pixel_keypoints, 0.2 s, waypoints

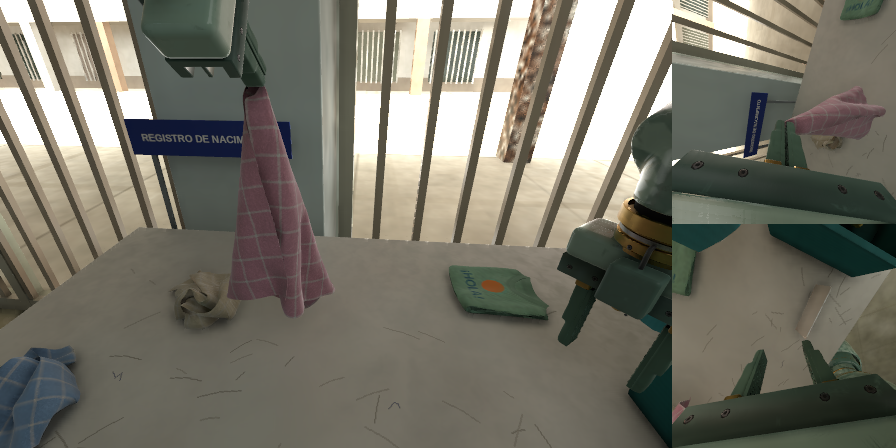R 262 126 308, 0 88 47, 50 40 -76, 50. L -82 -152 309, 8 13 99, -5 99 -13, 2. Base. Head 5 28. Camera 447, 0 -88 -47

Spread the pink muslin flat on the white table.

R826536494728655497810733496 L349113500415281501417257499 B500500500
